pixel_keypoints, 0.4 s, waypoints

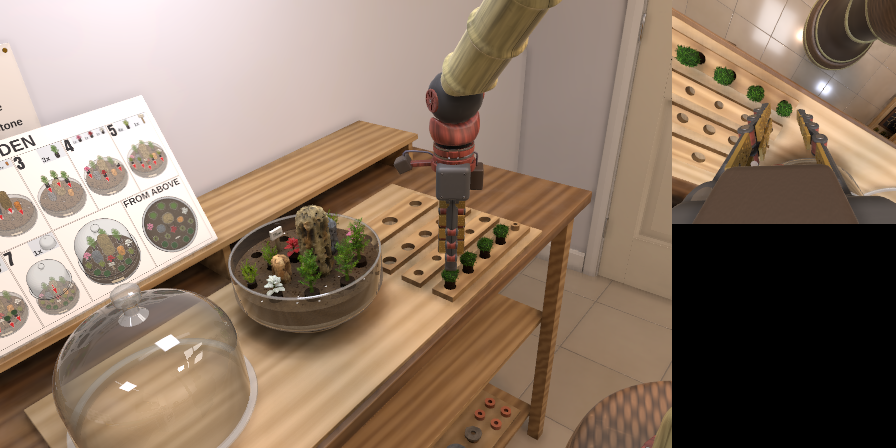R 201 47 960, 9 86 50, -18 51 -84, 42. Camera 644, -9 -86 -51

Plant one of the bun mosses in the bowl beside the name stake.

R614472517613545516612574517
